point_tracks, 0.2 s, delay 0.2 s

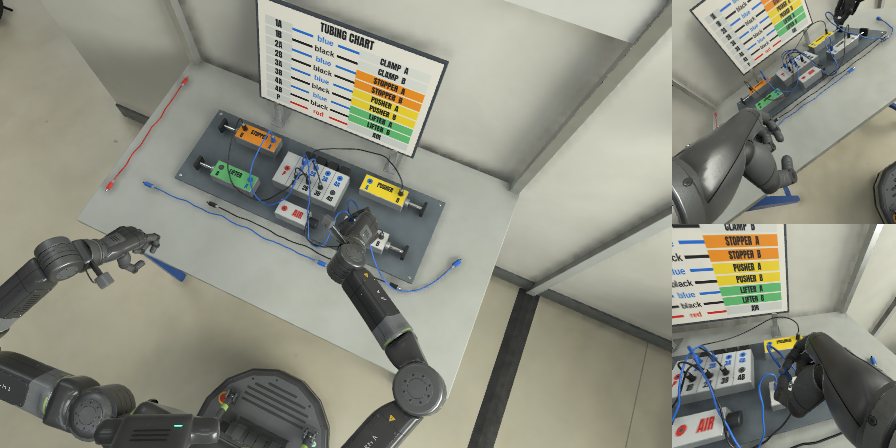R 38 -16 1203, -32 -19 93, 82 -55 17, 2, tips 17 34 106, 19 57 108, 6 46 63, -10 44 55, -22 42 50. L -461 84 1109, 14 45 88, -57 77 -29, 13, tips 18 -27 107, 18 -66 108, 7 -43 74, -10 -40 66, -22 -40 59. Base. Camera 2094, 0 -36 -93
0: (366.6, 225.8, 1.092)
1: (345.9, 219.2, 1.201)
2: (352.5, 214.8, 1.205)
3: (0.017, 0.034, 0.106)
4: (0.019, 0.057, 0.108)
5: (0.006, 0.046, 0.063)
6: (-0.010, 0.044, 0.055)
7: (-0.022, 0.042, 0.050)
10: (120.3, 236.7, 1.003)
11: (143.2, 262.3, 1.104)
12: (152.3, 251.8, 1.114)
13: (0.018, -0.027, 0.107)
14: (0.018, -0.066, 0.108)
15: (0.007, -0.043, 0.074)
16: (-0.010, -0.040, 0.066)
17: (-0.022, -0.040, 0.059)
base: (0.000, 0.000, 0.000)

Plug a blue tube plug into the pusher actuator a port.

0: (366.8, 225.0, 1.094)
1: (346.3, 218.5, 1.203)
2: (352.3, 214.4, 1.207)
3: (0.018, 0.041, 0.103)
4: (0.019, 0.051, 0.105)
10: (121.0, 235.7, 1.005)
11: (143.8, 261.5, 1.106)
12: (152.9, 251.1, 1.116)
13: (0.018, -0.028, 0.107)
15: (0.007, -0.044, 0.073)
base: (0.104, 0.008, 0.002)
